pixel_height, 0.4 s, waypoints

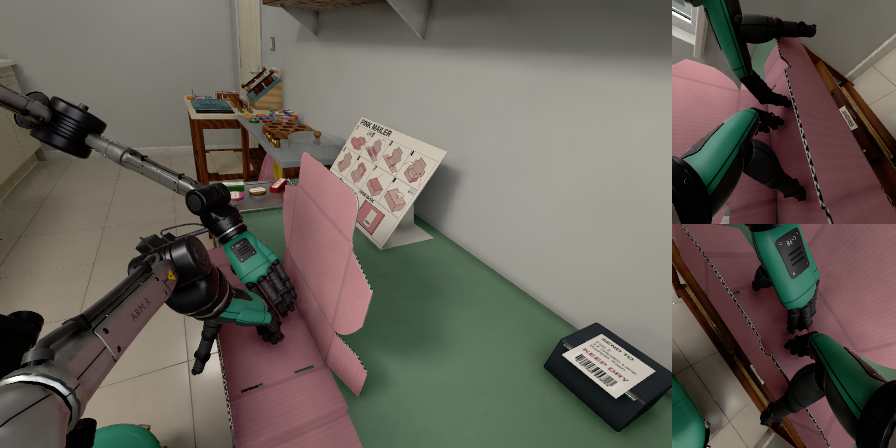R -125 431 340, -9 99 -12, 64 15 75, 96, tips 15 -14 122, 21 106 124, 4 103 125, -13 107 122, -28 104 102. L -103 444 470, 31 93 19, -59 4 80, 96, tips 13 13 123, 21 -106 124, 4 -106 125, -13 -107 122, -28 -104 102. Base. Camera 457, 5 49 87, 100 -9 0

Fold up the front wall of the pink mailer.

R234352013499500501500t499503501i501500500m500504501r500499500l500500500 L262302000500501503493t507490502i504515504m500500500 B500500500
